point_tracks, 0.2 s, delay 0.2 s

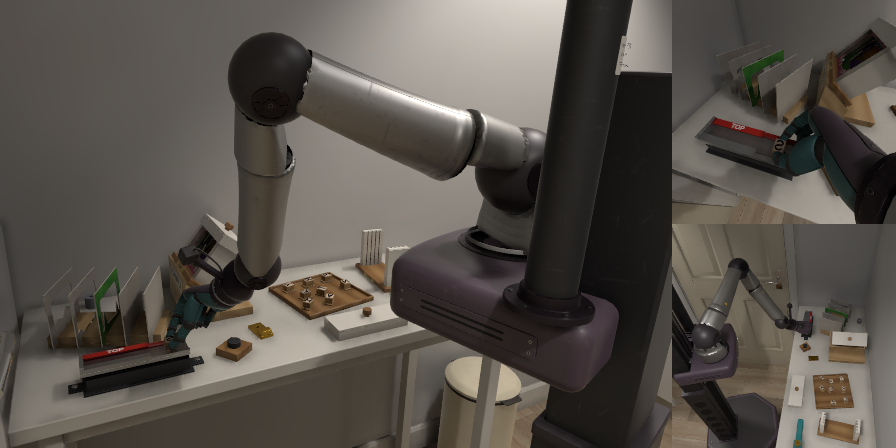R -295 207 912, -52 86 1, -44 -27 85, 7, tips 15 32 124, 16 63 125, 6 45 63, -10 43 56, -22 41 51. Base. Camera 533, 4 -96 -29
0: (206.1, 280.7, 0.911)
1: (173.3, 341.0, 0.900)
2: (170.8, 334.0, 0.923)
3: (0.015, 0.032, 0.124)
4: (0.016, 0.063, 0.125)
5: (0.006, 0.045, 0.063)
6: (-0.010, 0.043, 0.056)
7: (-0.022, 0.041, 0.051)
base: (0.000, 0.000, 0.000)

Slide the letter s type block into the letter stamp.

0: (194.9, 283.3, 0.902)
1: (161.3, 343.3, 0.894)
2: (159.7, 338.0, 0.911)
3: (0.017, 0.049, 0.119)
4: (0.017, 0.047, 0.120)
5: (0.006, 0.044, 0.063)
7: (-0.021, 0.041, 0.051)
